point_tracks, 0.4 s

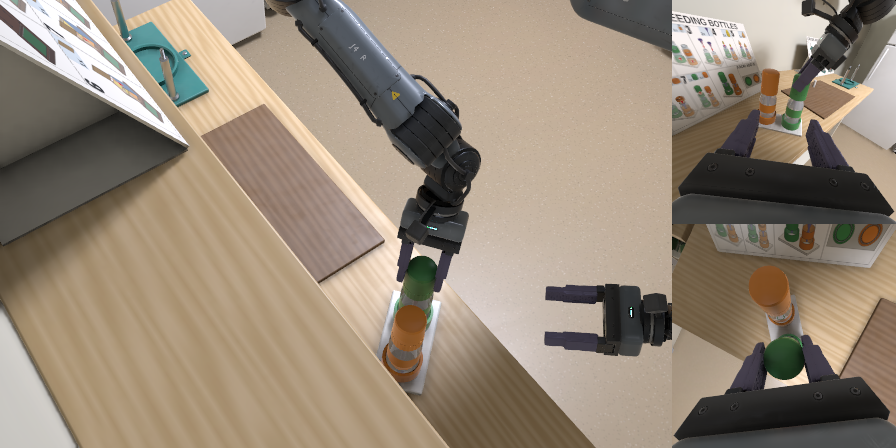R 133 83 1172, -14 83 54, -95 -26 16, 49. L 328 139 1125, -97 -3 26, 17 -82 54, 66. Base. Camera 1197, 1 -54 -84
0: (435.5, 211.6, 1.108)
1: (440.8, 281.3, 1.167)
2: (398.5, 269.6, 1.178)
10: (637.2, 320.2, 1.094)
11: (552.6, 290.1, 1.148)
12: (551.8, 340.7, 1.101)
base: (0.000, 0.000, 0.000)

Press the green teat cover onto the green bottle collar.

0: (435.6, 212.5, 1.109)
1: (438.9, 281.4, 1.170)
2: (400.5, 270.7, 1.179)
10: (636.9, 320.1, 1.094)
11: (552.4, 290.1, 1.148)
12: (551.5, 340.6, 1.102)
base: (0.000, 0.000, -0.001)
